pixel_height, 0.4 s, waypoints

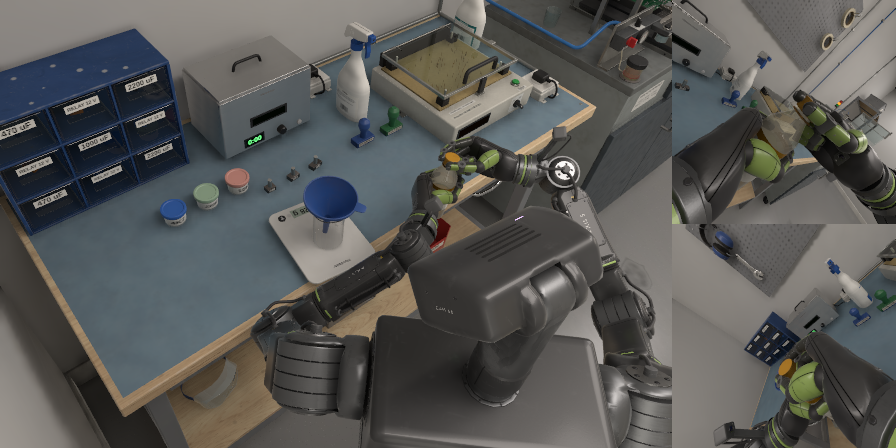R 254 742 799, -90 0 -44, -44 0 90, 0, tips 16 40 121, 16 64 122, 7 45 62, -10 43 56, -22 42 51. L 295 820 834, 85 11 52, 51 10 -85, 0, tips 20 -40 118, 21 -51 120, 5 -40 118, -12 -49 120, -28 -61 110. Camera 1004, 4 76 65, 100 -5 0

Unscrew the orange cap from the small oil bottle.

R449161261500489500500t506539474i511450466m500500502r500499500l500500500 L457181186502514497500t505465478i498521489m500500500r501503499l501503500
